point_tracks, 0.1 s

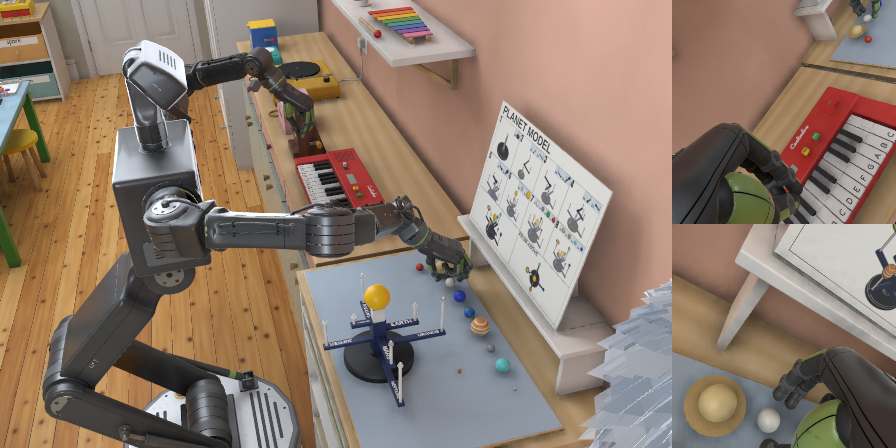R 269 123 1585, 15 82 56, 99 -11 -12, 36, tips 15 21 124, 23 72 125, 6 72 125, -10 40 66, -21 39 60. L -99 -255 1850, 5 84 54, -98 -6 19, 0, tips 15 -43 124, 24 -51 125, 5 -51 125, -10 -41 61, -22 -40 55. Base. Camera 1802, -5 -84 -54
0: (444.5, 234.0, 1.518)
1: (435.8, 275.8, 1.588)
2: (459.4, 273.5, 1.582)
3: (0.015, 0.021, 0.124)
4: (0.023, 0.072, 0.125)
5: (0.006, 0.072, 0.125)
6: (-0.010, 0.040, 0.066)
7: (-0.021, 0.039, 0.060)
10: (295.8, 90.9, 1.785)
11: (296.0, 131.5, 1.852)
12: (302.9, 131.7, 1.848)
13: (0.015, -0.043, 0.124)
14: (0.024, -0.051, 0.125)
15: (0.005, -0.051, 0.125)
16: (-0.010, -0.041, 0.061)
17: (-0.022, -0.040, 0.055)
base: (0.000, 0.000, 0.000)

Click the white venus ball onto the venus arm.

0: (446.3, 237.4, 1.524)
1: (437.8, 278.8, 1.594)
2: (461.1, 276.5, 1.588)
3: (0.015, 0.022, 0.124)
6: (-0.009, 0.040, 0.066)
10: (295.8, 90.9, 1.785)
11: (296.0, 131.5, 1.852)
12: (303.1, 131.8, 1.849)
13: (0.015, -0.045, 0.123)
14: (0.024, -0.049, 0.125)
15: (0.006, -0.049, 0.124)
17: (-0.021, -0.040, 0.054)
